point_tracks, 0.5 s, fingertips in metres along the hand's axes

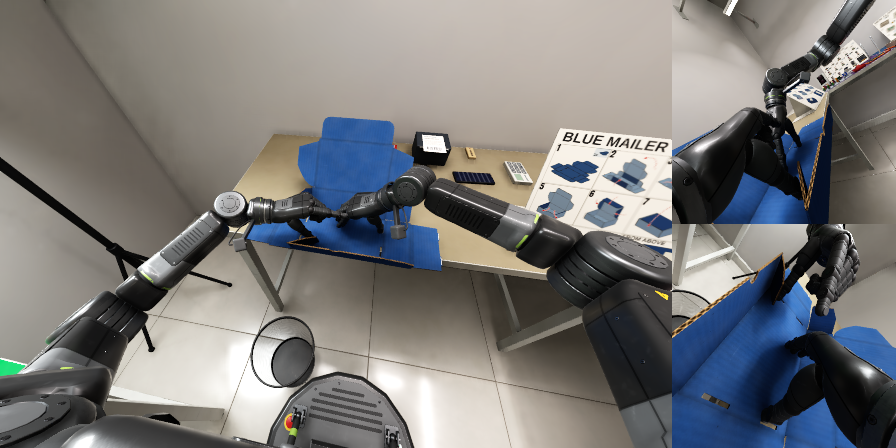R 69 8 645, 6 47 88, -97 -17 15, 96, tips 16 -11 122, 21 107 124, 4 106 125, -13 107 122, -28 103 103. L -24 9 568, 70 43 56, -71 52 49, 71, tips 13 11 123, 15 -105 124, 6 -44 75, -10 -40 66, -21 -39 59. Base. Head 10 43. Camera 1310, -2 -65 -76
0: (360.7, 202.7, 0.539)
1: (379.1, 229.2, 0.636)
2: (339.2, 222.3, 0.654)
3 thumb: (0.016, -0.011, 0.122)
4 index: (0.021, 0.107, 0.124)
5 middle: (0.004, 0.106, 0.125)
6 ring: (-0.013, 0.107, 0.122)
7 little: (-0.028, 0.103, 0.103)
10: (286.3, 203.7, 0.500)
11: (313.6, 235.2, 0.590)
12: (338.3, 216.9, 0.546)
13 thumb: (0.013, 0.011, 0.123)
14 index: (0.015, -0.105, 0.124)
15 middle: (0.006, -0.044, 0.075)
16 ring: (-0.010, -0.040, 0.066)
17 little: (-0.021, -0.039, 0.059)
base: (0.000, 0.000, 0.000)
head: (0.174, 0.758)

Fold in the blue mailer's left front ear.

0: (360.9, 205.9, 0.548)
1: (378.2, 231.7, 0.643)
2: (341.5, 225.7, 0.661)
3 thumb: (0.019, -0.007, 0.123)
4 index: (0.022, 0.111, 0.121)
5 middle: (0.005, 0.100, 0.127)
7 little: (-0.028, 0.104, 0.102)
10: (276.3, 194.3, 0.511)
11: (304.8, 226.6, 0.601)
12: (328.0, 208.0, 0.557)
13 thumb: (0.016, 0.011, 0.123)
head: (0.176, 0.758)
